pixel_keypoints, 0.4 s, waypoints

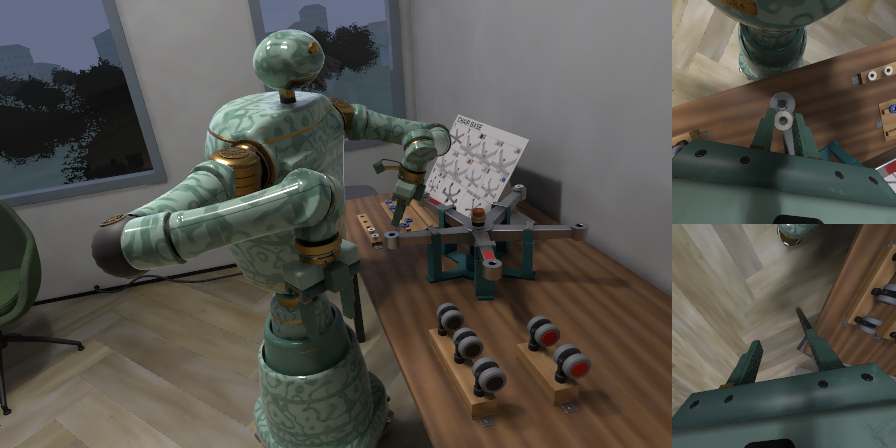R -8 153 727, 13 90 42, 76 -36 54, 63. L 165 -14 1237, -19 84 51, 34 -43 83, 25. Base. Camera 737, -13 -90 -41

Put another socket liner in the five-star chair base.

R483544500 L568434503558490495556495512 B500500500
